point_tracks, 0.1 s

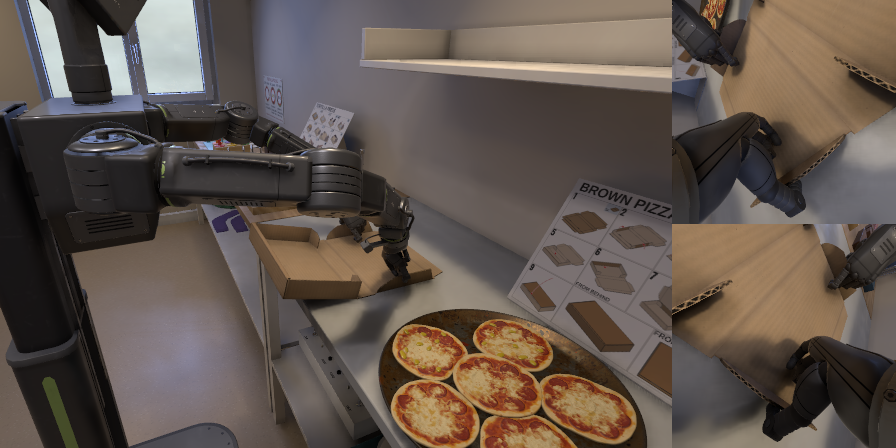R 158 134 973, 40 91 13, -19 -6 98, 31, tips 14 7 92, 13 64 90, 5 36 62, -8 34 56, -18 33 50. L 45 34 1203, 9 63 77, -55 -62 56, 30, tips 14 -7 92, 14 -64 90, 5 -36 62, -8 -34 55, -18 -33 50. Base. Camera 1380, 0 -92 -40
0: (381.2, 233.6, 0.957)
1: (404.3, 280.7, 0.948)
2: (397.0, 276.6, 0.998)
3: (0.014, 0.007, 0.092)
4: (0.013, 0.064, 0.090)
5: (0.005, 0.036, 0.062)
6: (-0.008, 0.034, 0.056)
7: (-0.018, 0.033, 0.050)
10: (347.7, 207.8, 1.110)
11: (345.5, 229.0, 1.217)
12: (355.2, 239.8, 1.189)
13: (0.014, -0.007, 0.092)
14: (0.014, -0.064, 0.090)
15: (0.005, -0.036, 0.062)
16: (-0.008, -0.034, 0.055)
17: (-0.018, -0.033, 0.050)
base: (0.000, 0.000, 0.000)

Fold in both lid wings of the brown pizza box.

0: (377.1, 231.0, 0.976)
1: (399.5, 277.4, 0.966)
2: (392.3, 273.4, 1.018)
3: (0.010, 0.011, 0.090)
4: (0.012, 0.076, 0.093)
5: (0.005, 0.036, 0.063)
7: (-0.018, 0.033, 0.049)
10: (351.1, 211.1, 1.094)
11: (348.5, 232.5, 1.201)
12: (358.7, 243.7, 1.172)
13: (0.010, -0.011, 0.090)
14: (0.012, -0.075, 0.094)
15: (0.005, -0.036, 0.063)
16: (-0.009, -0.034, 0.055)
